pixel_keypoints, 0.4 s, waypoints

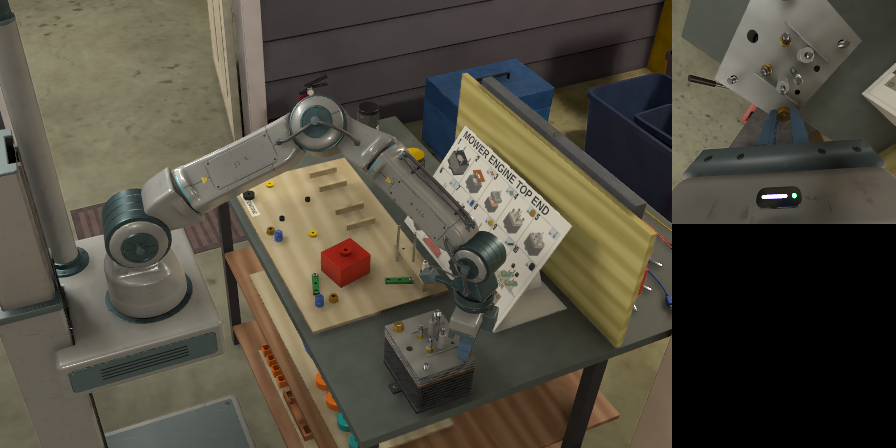R 239 230 1464, 0 78 62, 42 -56 71, 16. Base. Camera 1926, 0 -78 -62

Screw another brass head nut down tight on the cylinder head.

R635613500626697496630670503 B500500501
